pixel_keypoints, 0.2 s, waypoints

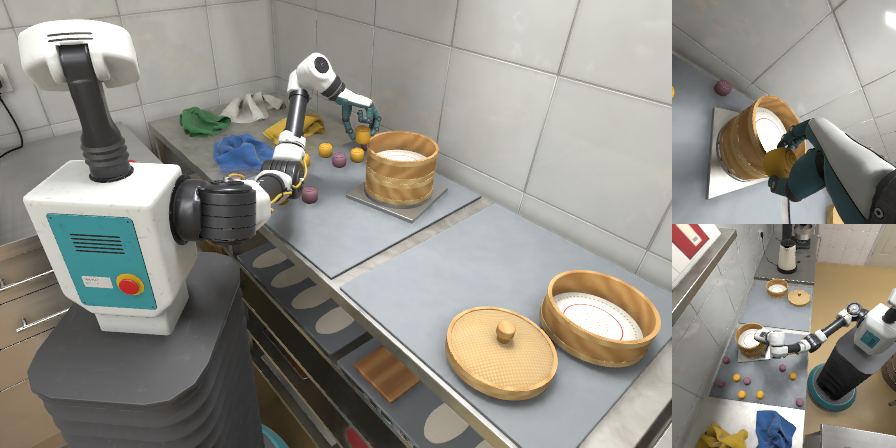R 75 -259 1295, 19 90 40, 95 -27 16, 39, tips 16 19 125, 24 73 126, 6 73 126, -10 42 58, -22 41 53. Base. Camera 759, 1 -82 -58

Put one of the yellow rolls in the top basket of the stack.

R539300483538367485553360483t499507499i500496500m500496499r500500500l500500500 B500500500
